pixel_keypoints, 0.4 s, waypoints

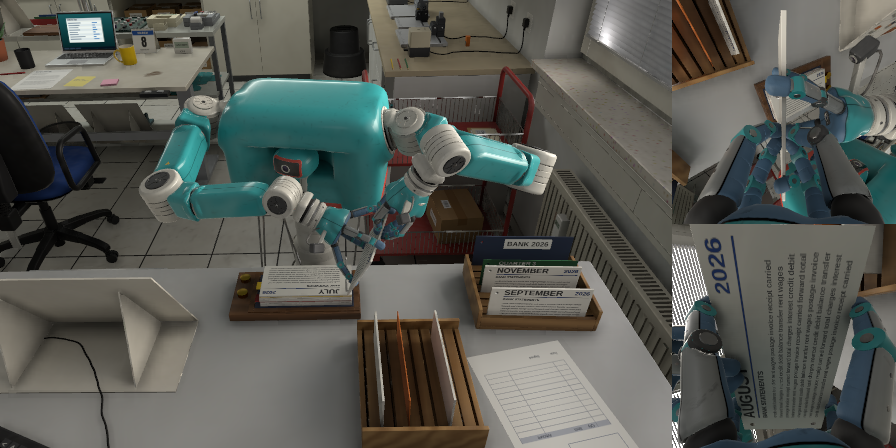R 79 48 1029, 87 48 6, -10 6 99, 126, tips 0 -82 117, 82 0 117, 0 80 118, -83 0 116. L 91 11 995, -45 64 62, -79 3 -61, 4, tips 0 8 123, 9 0 123, 0 -10 123, -8 0 123. Base. Camera 1583, -2 -82 -57

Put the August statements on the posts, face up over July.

R486491500544533501531535501t500509504i489500505m499488505r515500507 L579441495540503493551502497t500504500i504500500m500496500r496500500 B500500500
